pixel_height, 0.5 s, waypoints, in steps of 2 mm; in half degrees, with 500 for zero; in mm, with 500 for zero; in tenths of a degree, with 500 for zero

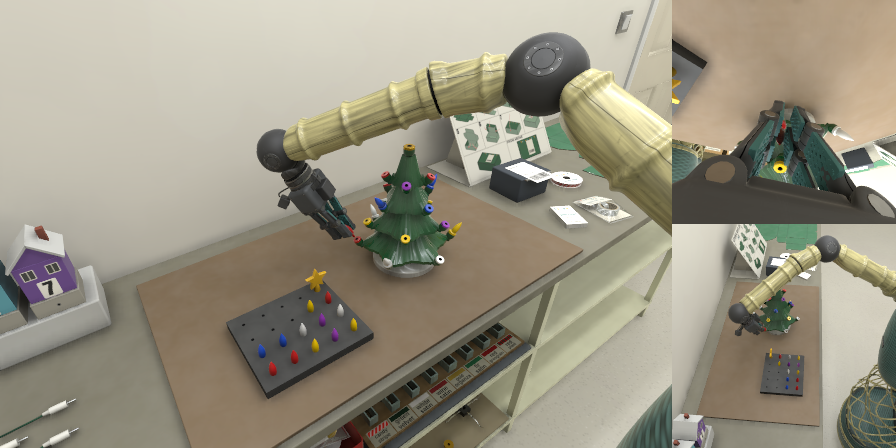R -15 507 764, 51 86 2, 37 -25 90, 12. Base. Camera 1466, -3 54 84, 100 5 0

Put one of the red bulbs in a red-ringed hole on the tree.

R344231475500501498488 B500500500
